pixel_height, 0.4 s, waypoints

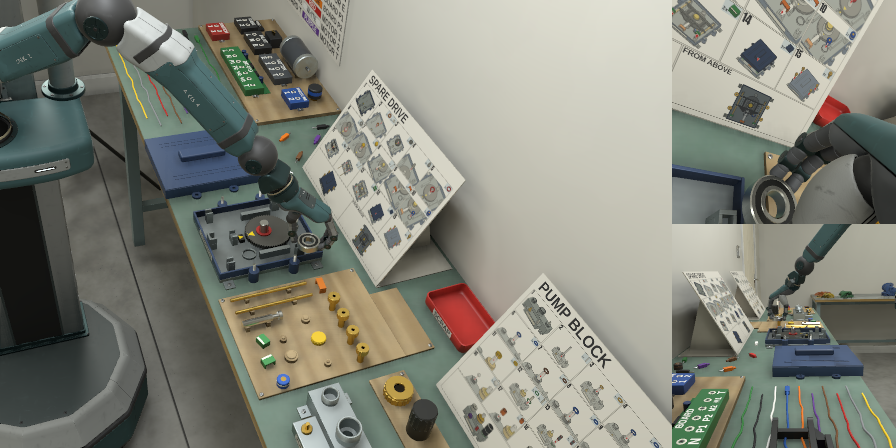R 74 1038 1092, 2 100 0, 99 -2 -14, 42, tips 15 17 124, 24 74 125, 6 74 125. Base. Camera 1109, 8 67 74, 99 -12 0

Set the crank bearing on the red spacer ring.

R279221071500493502485t501513498i499494499m500495499 B500500500
